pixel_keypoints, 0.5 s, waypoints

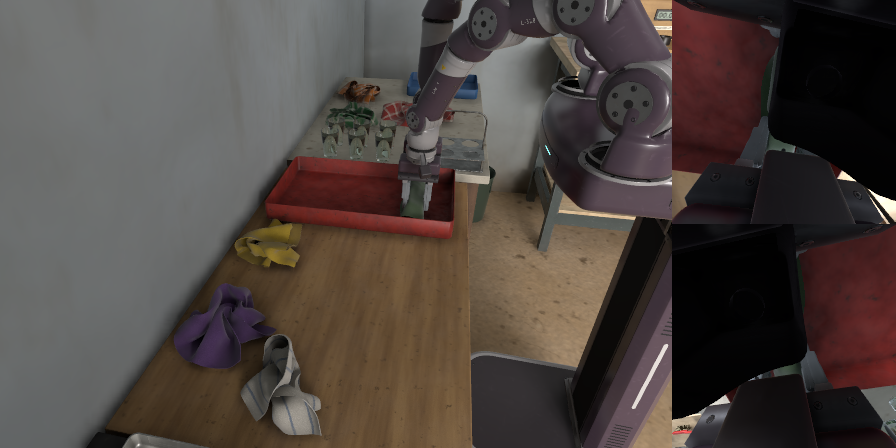R 224 -116 1267, 0 84 55, -98 -11 18, 41. L 198 -52 1171, 1 83 55, 98 11 -19, 40. Base. Camera 1419, -2 -84 -55

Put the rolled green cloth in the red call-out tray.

R596378499601441500582439498 L593408500599475501579471499 B500500500
